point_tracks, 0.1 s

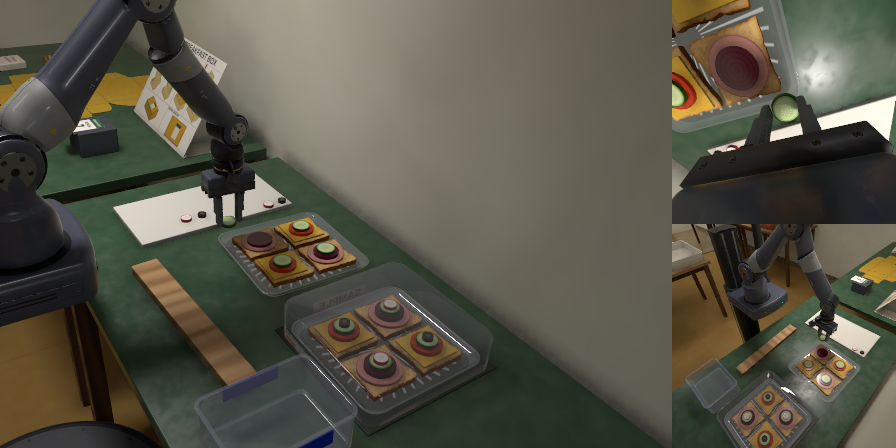R -246 -15 1430, -7 86 51, -84 22 -49, 36. Base. Camera 1599, 6 -86 -51
0: (227.1, 169.6, 1.369)
1: (239.3, 214.0, 1.444)
2: (216.6, 219.4, 1.417)
base: (0.000, 0.000, 0.000)

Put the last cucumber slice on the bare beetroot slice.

0: (247.3, 173.8, 1.358)
1: (258.7, 218.5, 1.432)
2: (236.3, 224.0, 1.405)
